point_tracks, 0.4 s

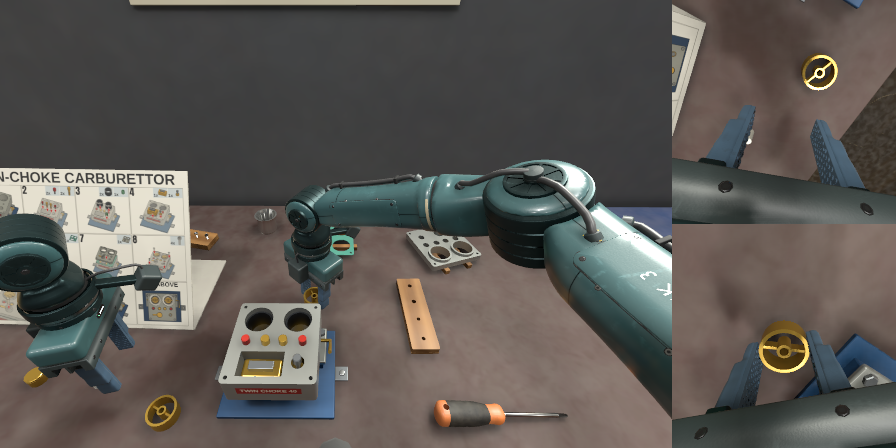R -43 142 609, -1 80 61, 72 43 -55, 42. L -308 194 427, 0 80 60, 23 58 -78, 54. Base. Head 0 37. Camera 518, 0 -80 -60
0: (311.2, 249.2, 0.536)
1: (303.4, 285.3, 0.626)
2: (324.4, 302.5, 0.592)
10: (71.1, 306.9, 0.355)
11: (106.6, 387.3, 0.398)
12: (124.2, 338.0, 0.455)
base: (0.000, 0.000, 0.000)
head: (-0.002, 0.646)

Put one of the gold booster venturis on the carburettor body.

0: (303.5, 220.4, 0.467)
1: (293.3, 271.6, 0.545)
2: (320.9, 277.6, 0.534)
10: (70.9, 307.1, 0.355)
11: (106.5, 387.5, 0.398)
12: (124.1, 338.1, 0.455)
